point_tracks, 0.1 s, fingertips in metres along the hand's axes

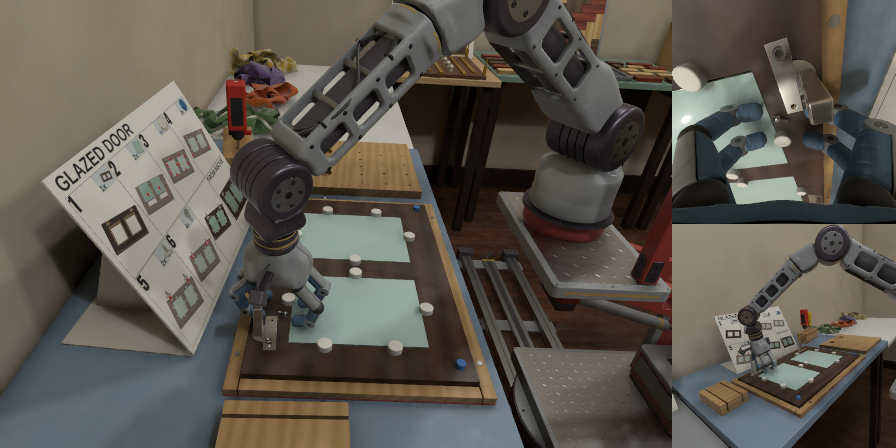R -82 134 749, -2 75 66, -98 -15 13, 40, tips 18 -28 130, 18 28 131, -18 28 131, -18 -28 131. Base. Camera 1356, 5 -85 -53
0: (276.6, 255.7, 0.669)
1: (300.2, 314.5, 0.745)
2: (262.2, 307.7, 0.753)
3 thumb: (0.018, -0.028, 0.130)
4 index: (0.018, 0.028, 0.131)
5 middle: (-0.018, 0.028, 0.131)
6 ring: (-0.018, -0.028, 0.131)
base: (0.000, 0.000, 0.000)

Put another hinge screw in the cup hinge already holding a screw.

0: (278.1, 255.9, 0.669)
1: (301.5, 314.7, 0.745)
2: (263.3, 307.8, 0.753)
5 middle: (-0.018, 0.027, 0.131)
6 ring: (-0.018, -0.027, 0.131)
